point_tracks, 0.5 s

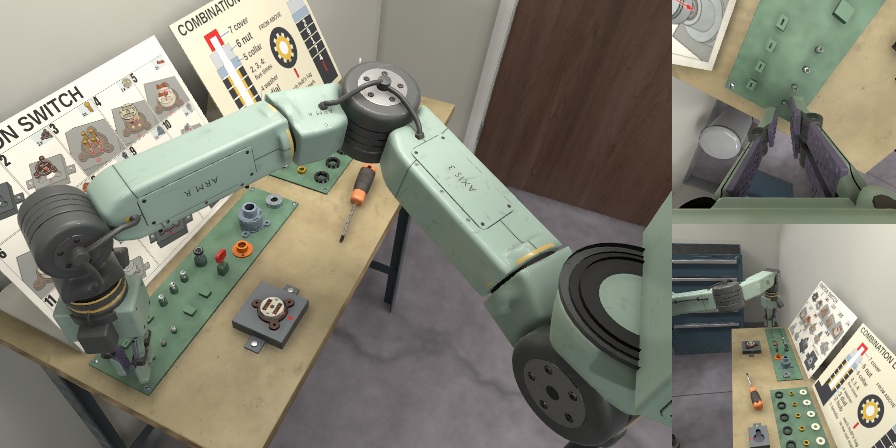R -266 180 646, -3 71 71, 99 -5 10, 15. Base. Camera 1457, 4 -71 -71
0: (104.2, 307.2, 0.561)
1: (117.8, 362.2, 0.645)
2: (145.5, 360.1, 0.648)
base: (0.000, 0.000, 0.000)

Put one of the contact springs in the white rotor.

0: (106.7, 310.3, 0.566)
1: (119.3, 364.4, 0.649)
2: (146.8, 362.4, 0.653)
